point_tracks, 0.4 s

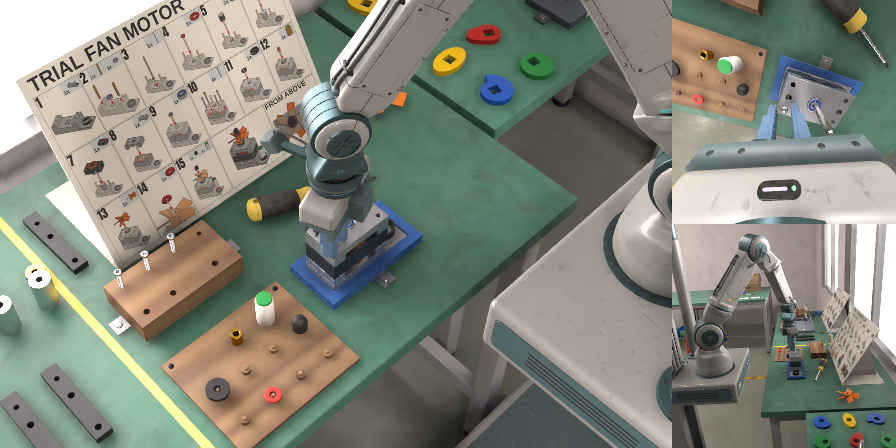R -2 22 1264, -1 62 78, 42 -71 57, 19. Base. Camera 1117, 0 -62 -78
0: (334.2, 179.6, 1.170)
1: (327.3, 250.8, 1.253)
2: (339.9, 229.3, 1.275)
base: (0.000, 0.000, 0.000)

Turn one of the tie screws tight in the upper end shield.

0: (334.1, 180.0, 1.169)
1: (340.7, 250.5, 1.253)
2: (326.5, 229.4, 1.274)
